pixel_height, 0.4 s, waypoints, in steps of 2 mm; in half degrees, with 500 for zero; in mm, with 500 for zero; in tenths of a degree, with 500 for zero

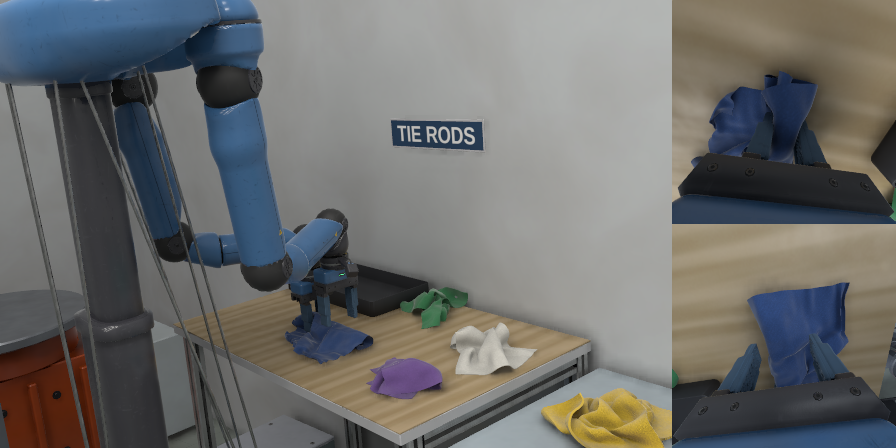R -50 612 1759, -1 100 0, -79 -1 -61, 68. L -115 667 1871, 0 100 0, 79 0 61, 31. Base. Camera 1544, -2 22 98, 100 9 0

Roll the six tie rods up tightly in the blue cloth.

R343319459501500499500 L314324437500500500495 B500500500
